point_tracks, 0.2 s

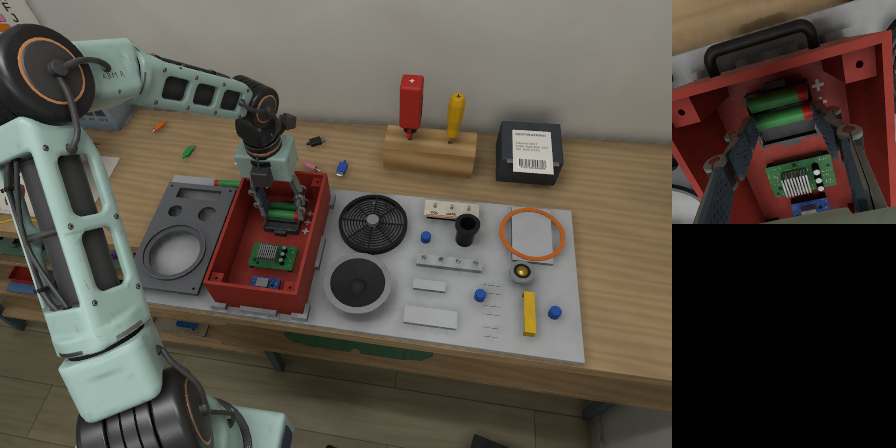R -108 -32 1012, 9 57 82, 98 10 -18, 64. Base. Camera 862, -9 -56 -82
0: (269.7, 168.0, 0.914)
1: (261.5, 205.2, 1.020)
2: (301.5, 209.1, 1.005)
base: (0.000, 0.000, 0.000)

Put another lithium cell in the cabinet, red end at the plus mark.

0: (269.6, 167.9, 0.914)
1: (258.0, 204.8, 1.021)
2: (305.1, 209.4, 1.004)
